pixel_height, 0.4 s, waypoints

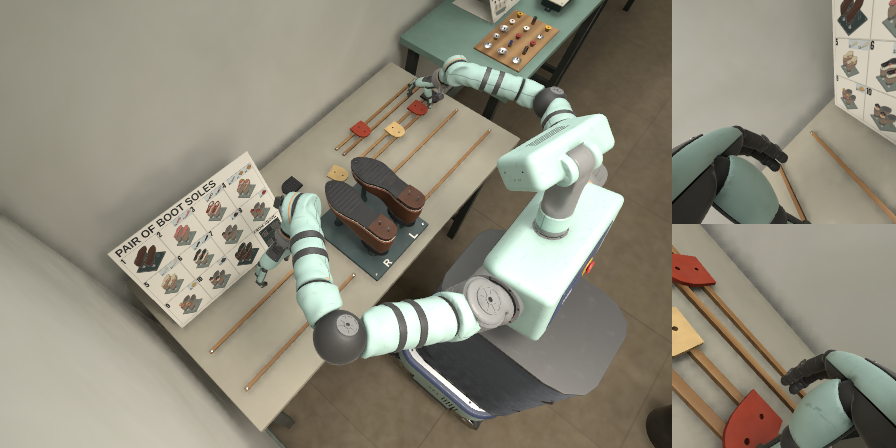R 287 1101 1087, 0 100 0, -75 0 66, 72, tips 13 -3 105, 17 81 106, 3 82 105. L -154 943 385, -2 100 2, 67 0 74, 67, tips 13 0 105, 17 -79 105, 4 -79 106. Base. Camera 1158, 0 88 47, 100 1 0

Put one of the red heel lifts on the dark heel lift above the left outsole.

R418107016500502501501t500500500i500500500m500500500 L273268215500500500499t501500500i500500500m500500500 B500500500
